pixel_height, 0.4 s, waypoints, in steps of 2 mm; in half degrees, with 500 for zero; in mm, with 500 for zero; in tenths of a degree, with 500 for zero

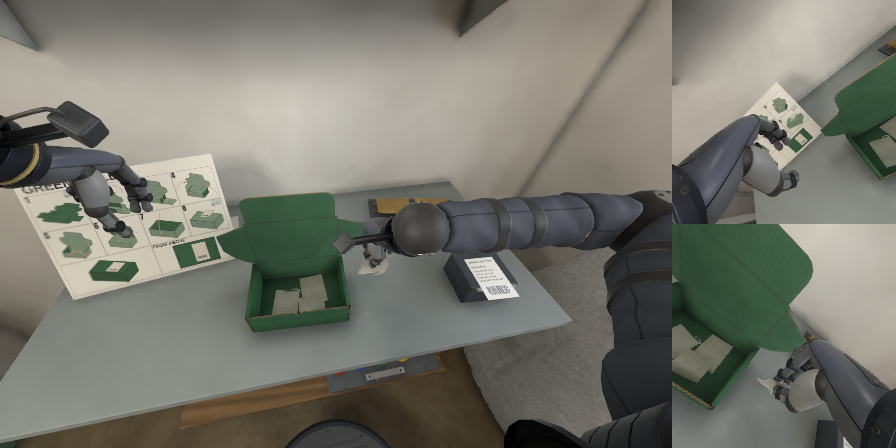R 77 430 327, 0 100 0, -20 0 98, 0, tips 15 34 124, 22 48 125, 4 45 125, -13 47 122, -28 49 109. L -309 252 270, 0 100 0, 16 0 -99, 40, tips 15 -19 124, 24 -74 125, 6 -74 125, -10 -40 66, -21 -39 60. Base. Camera 1427, 0 70 71, 100 0 0

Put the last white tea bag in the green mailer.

R302265498500500501500t501512496i499492497m500497499r500500500l500500500 L131215587500500500501t500500500i500500500m500501500l500500500 B500500500
